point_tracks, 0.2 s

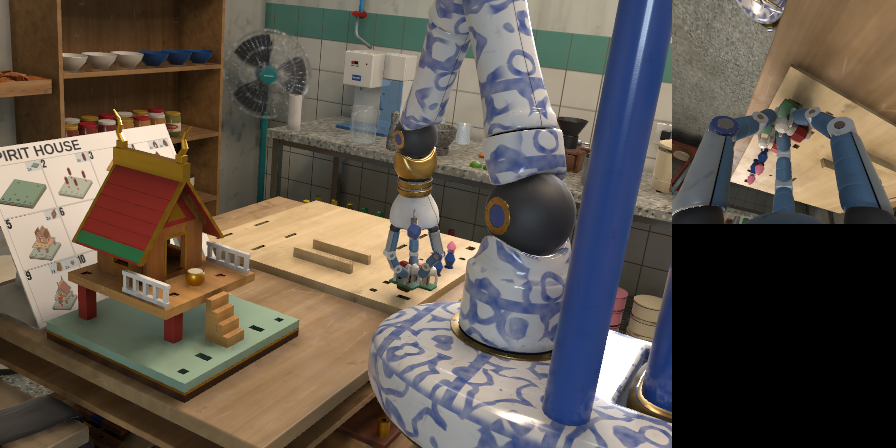R 141 80 1338, 3 91 41, -81 -22 54, 22, tips 0 -19 146, 16 10 147, -17 9 146. Base. Camera 555, 8 -95 -30
0: (413.5, 206.4, 1.289)
1: (422.5, 269.9, 1.327)
2: (402.5, 264.1, 1.350)
3: (0.000, -0.019, 0.146)
4: (0.016, 0.010, 0.147)
5: (-0.017, 0.009, 0.146)
base: (0.000, 0.000, 0.000)

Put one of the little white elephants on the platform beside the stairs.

0: (401.4, 203.9, 1.261)
1: (407.4, 267.8, 1.303)
2: (394.3, 264.0, 1.318)
3: (0.000, -0.012, 0.143)
4: (0.008, 0.004, 0.143)
5: (-0.008, 0.004, 0.142)
